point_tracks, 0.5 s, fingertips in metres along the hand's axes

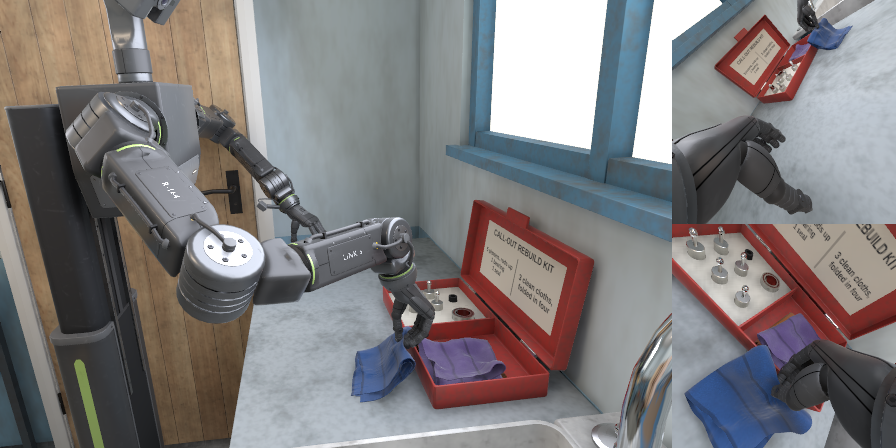R 121 205 807, -27 94 21, 94 22 26, 0, tips 14 34 104, 17 49 104, 6 45 107, -10 41 102, -23 42 92. L -82 62 1270, 10 96 26, -87 -5 50, 72, tips 13 3 104, 17 -82 105, 4 -82 105, -10 -82 102, -24 -82 89. Base. Camera 514, -5 -96 -28
0: (422.6, 275.8, 0.782)
1: (396.7, 335.4, 0.805)
2: (406.6, 337.0, 0.810)
3 thumb: (0.014, 0.034, 0.104)
4 index: (0.017, 0.049, 0.104)
5 middle: (0.006, 0.045, 0.107)
6 ring: (-0.010, 0.041, 0.102)
7 little: (-0.023, 0.042, 0.092)
10: (301.3, 203.9, 1.239)
11: (292.8, 243.7, 1.293)
12: (319.9, 246.0, 1.247)
13 thumb: (0.013, 0.003, 0.104)
14 index: (0.017, -0.082, 0.105)
15 middle: (0.004, -0.082, 0.105)
16 ring: (-0.010, -0.082, 0.102)
17 little: (-0.024, -0.082, 0.089)
base: (0.000, 0.000, 0.000)

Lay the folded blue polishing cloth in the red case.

0: (432.8, 271.7, 0.781)
1: (407.9, 332.2, 0.802)
2: (417.7, 333.6, 0.808)
3 thumb: (0.016, 0.057, 0.092)
4 index: (0.017, 0.039, 0.100)
5 middle: (0.004, 0.034, 0.101)
7 little: (-0.023, 0.043, 0.092)
10: (301.2, 203.9, 1.239)
11: (292.7, 243.7, 1.293)
12: (319.8, 246.0, 1.247)
13 thumb: (0.013, 0.003, 0.105)
15 middle: (0.004, -0.081, 0.105)
17 little: (-0.023, -0.083, 0.089)
